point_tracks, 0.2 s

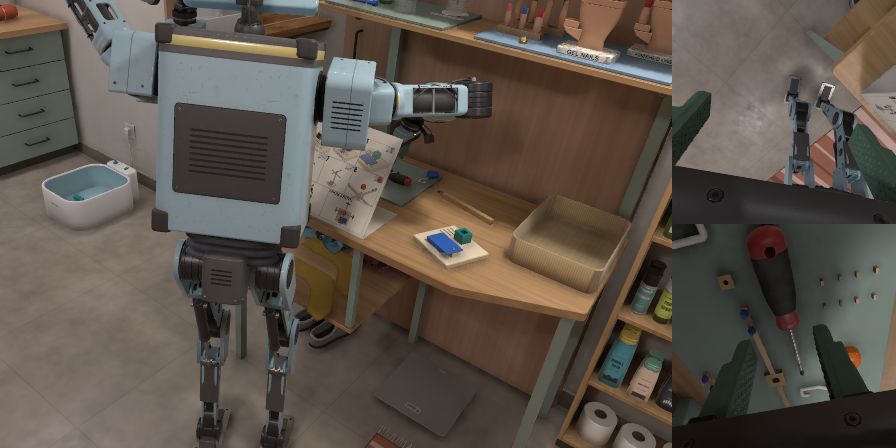R 201 -219 1906, -27 72 64, -60 39 -70, 46. L -441 -474 1719, -8 85 53, 99 12 -4, 110. Base. Camera 900, 8 -85 -53
0: (409.0, 126.1, 1.829)
1: (401.4, 153.2, 1.929)
2: (390.8, 159.5, 1.883)
10: (183.9, 21.4, 1.656)
11: (207.6, 65.5, 1.716)
12: (164.6, 60.7, 1.722)
base: (0.000, 0.000, 0.000)

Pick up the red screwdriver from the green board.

0: (413.7, 136.5, 1.832)
1: (401.3, 159.6, 1.937)
2: (390.8, 165.9, 1.891)
10: (184.0, 21.4, 1.656)
11: (207.8, 65.5, 1.716)
12: (164.7, 60.6, 1.721)
